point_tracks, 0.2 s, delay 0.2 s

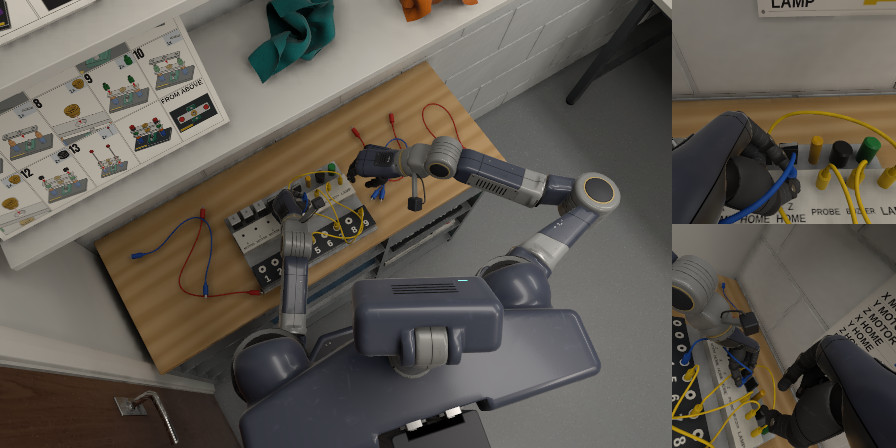R 59 -100 1284, -24 26 94, -94 -28 -16, 12, tips 15 28 124, 15 66 125, 6 44 75, -10 40 66, -22 39 59. L -88 -66 1473, 38 -15 91, 73 65 -20, 1, tips 16 -36 124, 16 -59 126, 7 -45 63, -10 -43 56, -22 -42 51. Base. Camera 1444, 1 -32 -95
0: (375.9, 162.0, 1.172)
1: (366.3, 182.6, 1.287)
2: (353.6, 178.6, 1.281)
3: (0.015, 0.028, 0.124)
4: (0.015, 0.066, 0.125)
5: (0.006, 0.044, 0.075)
6: (-0.010, 0.040, 0.066)
7: (-0.022, 0.039, 0.059)
10: (281.3, 203.6, 1.364)
11: (305.1, 201.0, 1.471)
12: (299.4, 196.0, 1.475)
13: (0.016, -0.036, 0.124)
14: (0.016, -0.059, 0.126)
15: (0.007, -0.045, 0.063)
16: (-0.010, -0.043, 0.056)
17: (-0.022, -0.042, 0.051)
base: (0.000, 0.000, 0.000)

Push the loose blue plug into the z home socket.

0: (375.9, 162.0, 1.172)
1: (366.4, 182.6, 1.286)
2: (353.7, 178.6, 1.281)
7: (-0.021, 0.039, 0.059)
10: (281.6, 207.0, 1.377)
11: (304.9, 204.3, 1.485)
12: (299.6, 199.6, 1.489)
13: (0.018, -0.062, 0.113)
14: (0.021, -0.033, 0.114)
16: (-0.010, -0.042, 0.057)
